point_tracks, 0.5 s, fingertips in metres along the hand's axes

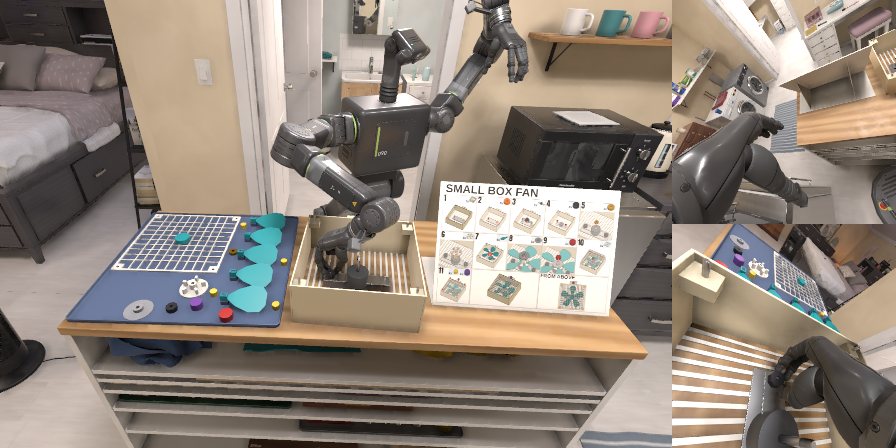R -14 119 925, -5 83 56, -91 -27 32, 9, tips 7 35 123, 25 62 126, 6 57 124, -10 43 57, -22 41 52. L 494 -455 1088, -3 84 55, -40 -51 76, 96, tips 15 12 123, 21 -106 124, 4 -106 125, -13 -107 122, -28 -104 102. Base. Camera 640, 3 -84 -55
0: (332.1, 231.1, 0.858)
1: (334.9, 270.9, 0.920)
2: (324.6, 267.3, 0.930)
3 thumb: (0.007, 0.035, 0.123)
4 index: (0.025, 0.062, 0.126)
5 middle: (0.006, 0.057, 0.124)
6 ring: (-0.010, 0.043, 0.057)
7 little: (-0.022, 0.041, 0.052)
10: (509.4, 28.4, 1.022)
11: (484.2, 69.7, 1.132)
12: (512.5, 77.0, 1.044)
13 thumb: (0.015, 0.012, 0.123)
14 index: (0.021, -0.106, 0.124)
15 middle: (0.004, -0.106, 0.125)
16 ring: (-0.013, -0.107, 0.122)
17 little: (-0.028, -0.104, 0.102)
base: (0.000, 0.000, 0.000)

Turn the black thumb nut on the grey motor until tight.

0: (330.7, 229.9, 0.851)
1: (338.7, 271.6, 0.908)
2: (320.5, 265.7, 0.926)
3 thumb: (0.017, 0.022, 0.124)
4 index: (0.024, 0.069, 0.125)
5 middle: (0.006, 0.069, 0.125)
6 ring: (-0.010, 0.041, 0.063)
7 little: (-0.021, 0.039, 0.058)
10: (509.4, 28.5, 1.021)
11: (484.2, 69.7, 1.131)
12: (512.6, 77.1, 1.043)
